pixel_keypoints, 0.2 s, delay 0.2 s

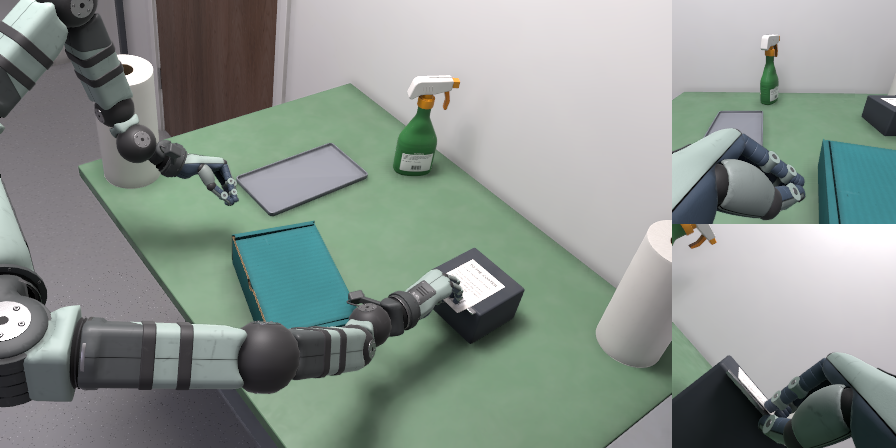R 198 124 1286, 53 24 81, 60 -78 -16, 2, tips 13 28 104, 17 41 105, 3 43 105, -11 40 102. L -200 -49 1368, 54 83 10, -60 47 -64, 0, tips 12 -35 104, 18 -42 106, 4 -41 105, -11 -43 102. Base. Camera 1017, 10 -74 -66

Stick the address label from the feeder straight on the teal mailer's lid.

R579584501606608501611597501t500506499i500498499m500499499r500498500 L360382500t500496499i500503499m500501500r500499500 B500500500
